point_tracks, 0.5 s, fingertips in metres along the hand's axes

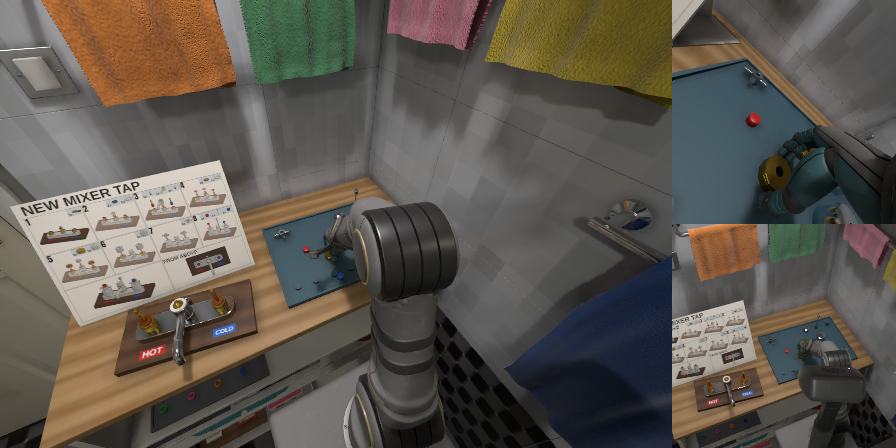R -13 84 782, 0 72 70, -24 -68 70, 49, tips 13 8 105, 20 70 105, 5 71 105. Base. Camera 624, 0 -72 -69
0: (330.3, 222.3, 0.699)
1: (333.4, 261.1, 0.758)
2: (327.9, 243.2, 0.806)
3 thumb: (0.013, 0.008, 0.105)
4 index: (0.020, 0.070, 0.105)
5 middle: (0.005, 0.071, 0.105)
base: (0.000, 0.000, 0.000)

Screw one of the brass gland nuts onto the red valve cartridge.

0: (330.2, 222.3, 0.699)
1: (332.6, 258.7, 0.764)
2: (328.5, 245.4, 0.800)
3 thumb: (0.013, 0.017, 0.105)
4 index: (0.020, 0.060, 0.105)
5 middle: (0.005, 0.061, 0.105)
